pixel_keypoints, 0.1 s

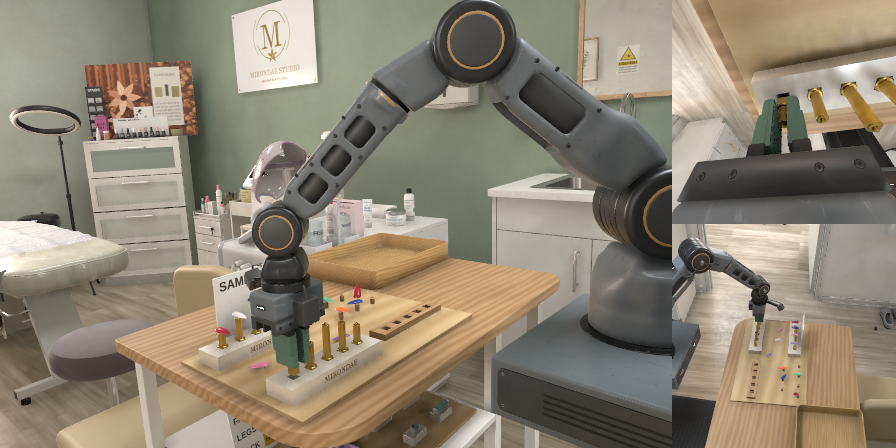R -63 189 744, 6 98 19, 67 -18 72, 10. Base. Camera 391, -5 -98 -19

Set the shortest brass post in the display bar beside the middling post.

R449579501451701506461694496 B500500500
